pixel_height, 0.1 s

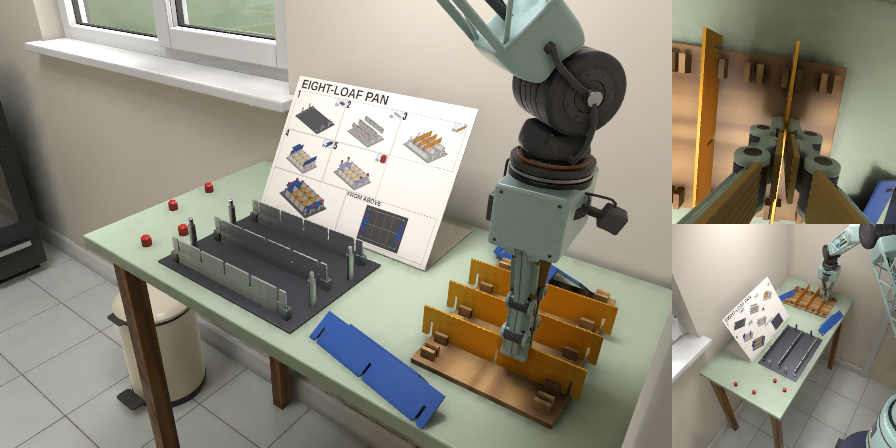R 238 481 564, 0 100 -1, -60 0 -80, 2. Base. Camera 542, 0 47 88, 100 1 0

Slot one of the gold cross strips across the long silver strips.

R519331077500500500498 B500500500
